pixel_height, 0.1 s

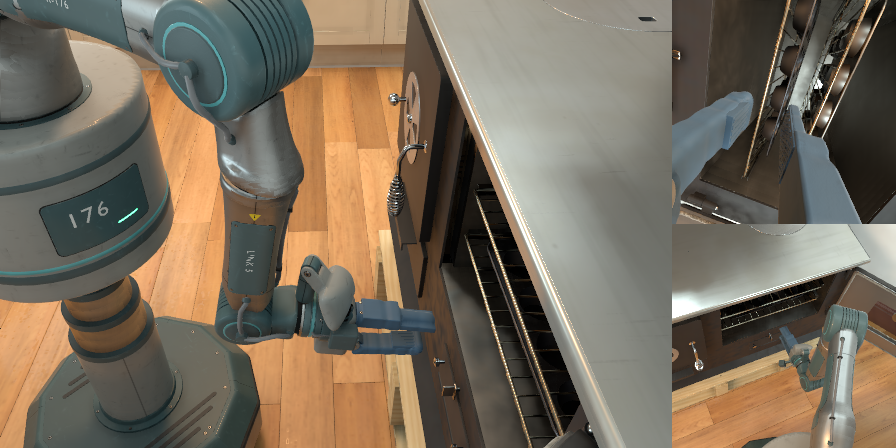R 124 623 502, 98 17 3, 17 -99 0, 32. Camera 760, 0 66 75, 100 0 0

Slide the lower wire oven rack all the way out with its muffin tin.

R431325131
